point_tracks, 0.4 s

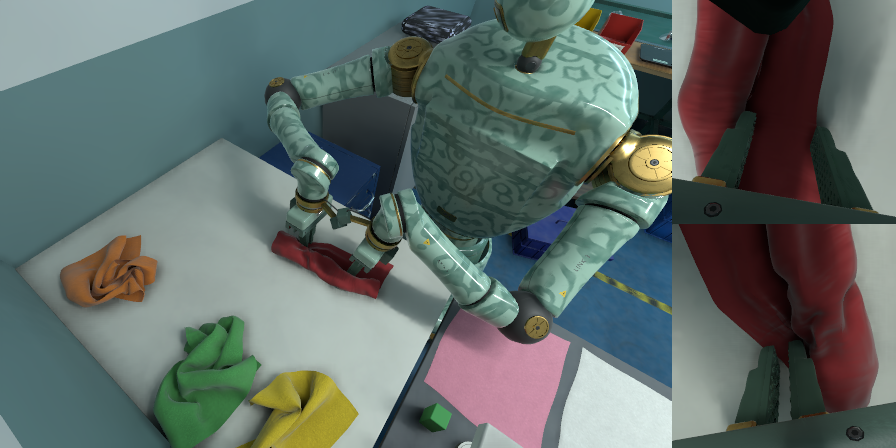R -72 40 734, -15 69 70, -53 54 -65, 10. L 52 90 699, -29 52 81, 54 -61 58, 44. Base. Camera 1405, 4 -61 -79
0: (310.0, 202.5, 0.650)
1: (309.0, 235.9, 0.744)
2: (301.7, 242.9, 0.725)
10: (378.7, 236.8, 0.603)
11: (364.5, 252.7, 0.718)
12: (350.7, 271.7, 0.681)
base: (0.000, 0.000, 0.000)

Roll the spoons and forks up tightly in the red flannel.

0: (309.4, 201.0, 0.655)
1: (309.6, 233.3, 0.752)
2: (300.5, 242.1, 0.728)
10: (378.5, 237.3, 0.604)
11: (364.4, 253.1, 0.719)
12: (350.6, 272.2, 0.682)
